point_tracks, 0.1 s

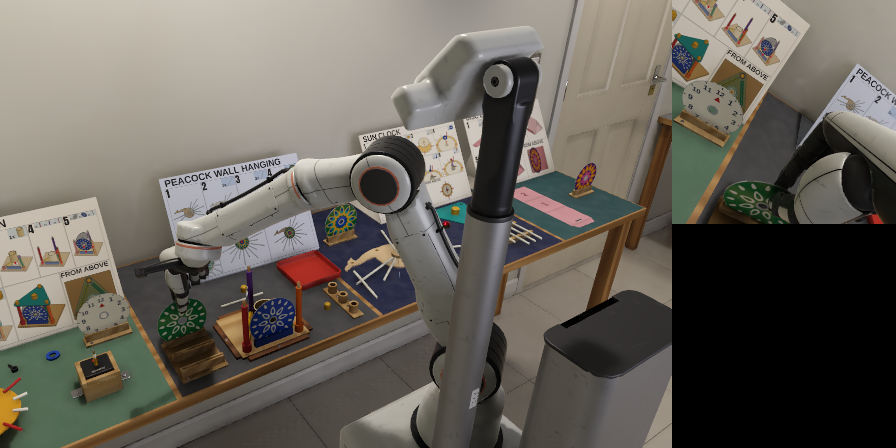R -357 182 1325, -7 84 54, -46 -51 73, 0, tips 22 57 176, 24 75 178, 9 61 94, -14 58 83, -30 58 75. Base. Camera 923, 2 -88 -48
0: (175.2, 260.3, 1.260)
1: (180.8, 304.8, 1.318)
2: (178.5, 299.4, 1.332)
3: (0.022, 0.057, 0.176)
4: (0.024, 0.075, 0.178)
5: (0.009, 0.061, 0.094)
6: (-0.014, 0.058, 0.083)
7: (-0.030, 0.058, 0.075)
base: (0.000, 0.000, 0.000)

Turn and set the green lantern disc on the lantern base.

0: (175.2, 260.3, 1.260)
1: (180.7, 304.7, 1.318)
2: (178.5, 299.4, 1.333)
3: (0.022, 0.065, 0.174)
4: (0.025, 0.066, 0.175)
5: (0.009, 0.062, 0.091)
6: (-0.014, 0.059, 0.080)
7: (-0.030, 0.059, 0.073)
